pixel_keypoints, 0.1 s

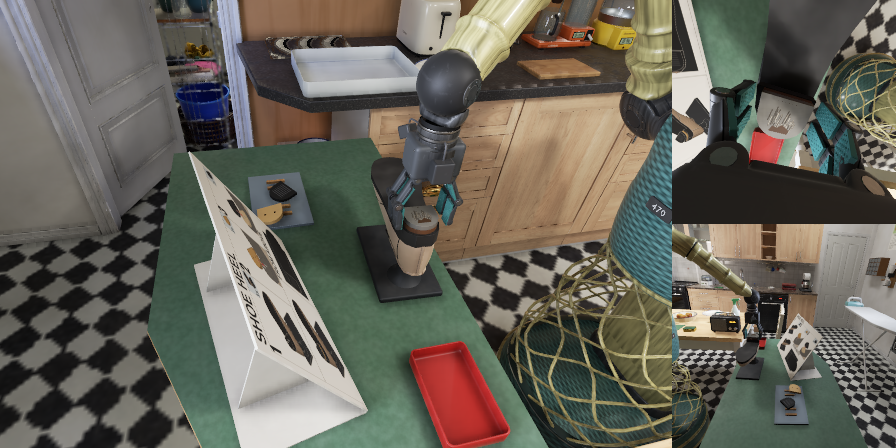R 147 -19 722, -4 76 65, 98 -9 16, 78. Camera 636, 3 -76 -65

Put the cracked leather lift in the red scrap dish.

R595393500556486500609479500
